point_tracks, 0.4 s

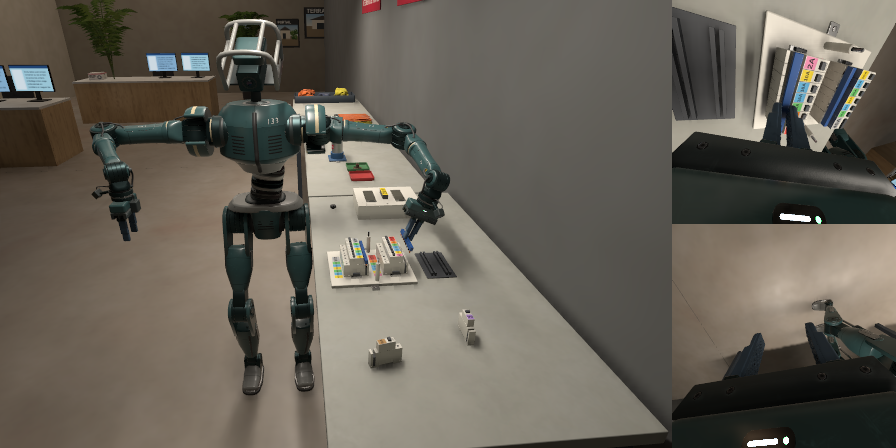R -676 29 1390, 0 90 43, -8 -43 90, 58. L 244 40 1418, -38 85 36, -92 -32 -23, 9. Base. Camera 752, 0 -91 -42
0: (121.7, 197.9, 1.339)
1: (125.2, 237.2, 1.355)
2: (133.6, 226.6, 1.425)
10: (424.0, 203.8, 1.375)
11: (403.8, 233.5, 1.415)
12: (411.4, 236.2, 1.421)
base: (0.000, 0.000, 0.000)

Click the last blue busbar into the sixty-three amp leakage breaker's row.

10: (422.8, 208.6, 1.382)
11: (403.4, 238.3, 1.422)
12: (408.6, 240.2, 1.427)
